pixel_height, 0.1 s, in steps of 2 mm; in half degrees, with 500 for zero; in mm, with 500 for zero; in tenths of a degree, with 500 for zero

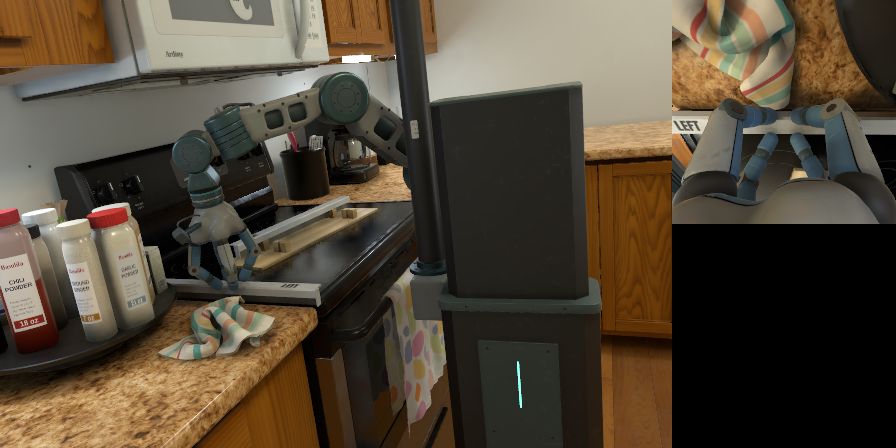R -259 335 1018, 4 99 10, -34 -8 94, 32, tips 0 -25 155, 25 0 155, 0 26 156, -26 0 156. Base. Camera 1297, -3 24 97, 99 14 0

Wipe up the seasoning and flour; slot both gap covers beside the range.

R231277481500499500485t500509496i486500493m500485493r516500493 B500500500
